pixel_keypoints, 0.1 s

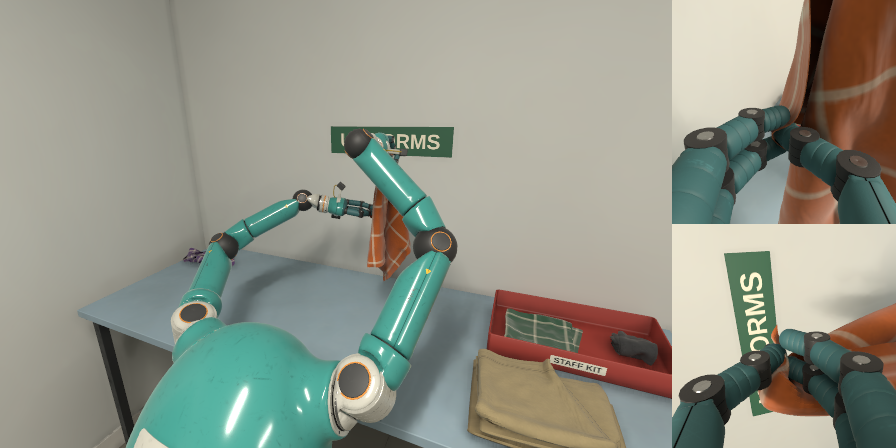R 167 -205 1084, 48 -6 88, -10 99 12, 0, tips 0 -7 147, 12 5 148, -12 4 148. L 120 -39 1230, 98 17 -3, -9 36 -93, 0, tips 0 1 145, 12 -4 147, -12 -2 147. Base. Camera 735, -3 -95 -32

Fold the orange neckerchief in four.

R542390501557392502556407502t500517492i500487494m500485493 L495466494529480505529477504t500483490i500514493m500515493 B500500500
